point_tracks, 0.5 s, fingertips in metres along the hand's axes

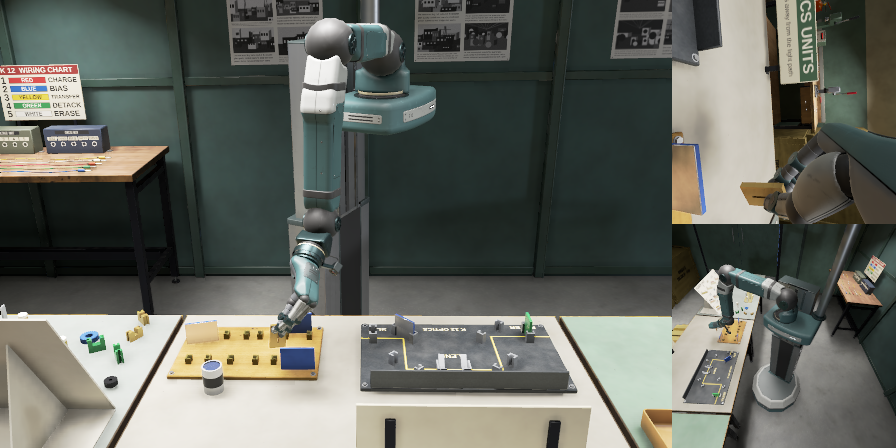R -105 200 1185, -59 81 3, 29 24 -92, 2, tips 15 35 125, 21 51 126, 4 54 125. Base. Camera 728, -2 -94 -35
0: (316.6, 276.6, 1.181)
1: (278.8, 324.9, 1.195)
2: (281.2, 329.5, 1.175)
3 thumb: (0.015, 0.035, 0.125)
4 index: (0.021, 0.051, 0.126)
5 middle: (0.004, 0.054, 0.125)
base: (0.000, 0.000, 0.000)

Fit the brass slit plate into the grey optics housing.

0: (317.1, 276.8, 1.181)
1: (279.4, 325.3, 1.194)
2: (281.7, 329.5, 1.175)
3 thumb: (0.017, 0.044, 0.122)
4 index: (0.021, 0.045, 0.123)
5 middle: (0.004, 0.053, 0.124)
base: (-0.142, -0.016, 0.231)
